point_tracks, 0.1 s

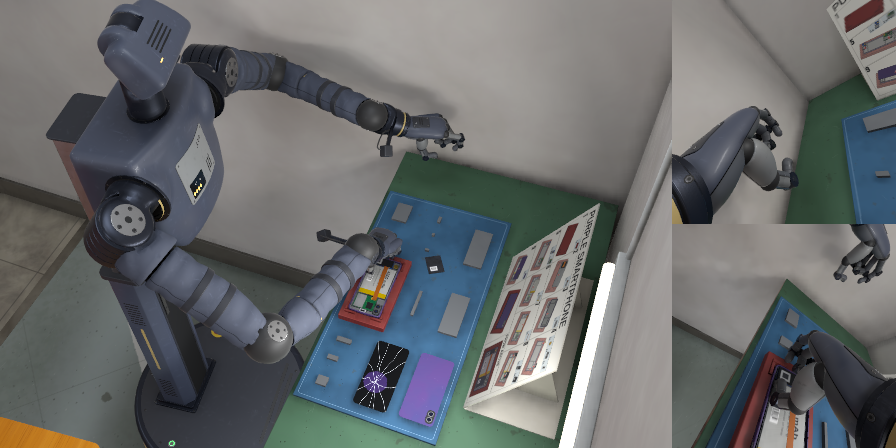R 99 85 1879, 7 58 81, 43 -75 50, 16, tips 17 25 106, 17 68 108, 7 43 74, -10 40 65, -21 39 59. L 270 -171 1923, 49 52 70, -87 30 39, 23, tips 16 -20 106, 17 -73 108, 7 -43 74, -10 -40 66, -21 -39 59. Camera 1548, -5 -63 -78
0: (375.0, 229.9, 1.781)
1: (373.6, 264.6, 1.870)
2: (379.7, 252.9, 1.888)
3: (0.017, 0.025, 0.106)
4: (0.017, 0.068, 0.108)
5: (0.007, 0.043, 0.074)
6: (-0.010, 0.040, 0.065)
7: (-0.021, 0.039, 0.059)
10: (425.7, 123.0, 1.839)
11: (437.7, 155.9, 1.931)
12: (454.0, 150.0, 1.915)
13: (0.016, -0.020, 0.106)
14: (0.017, -0.073, 0.108)
15: (0.007, -0.043, 0.074)
16: (-0.010, -0.040, 0.066)
17: (-0.021, -0.039, 0.059)

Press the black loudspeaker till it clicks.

0: (375.0, 229.9, 1.780)
1: (373.6, 264.5, 1.869)
2: (379.7, 252.8, 1.887)
4: (0.018, 0.068, 0.108)
6: (-0.010, 0.040, 0.066)
10: (425.7, 123.0, 1.839)
11: (437.7, 155.9, 1.931)
12: (454.1, 150.0, 1.915)
15: (0.006, -0.043, 0.073)
16: (-0.010, -0.041, 0.065)
17: (-0.021, -0.039, 0.060)
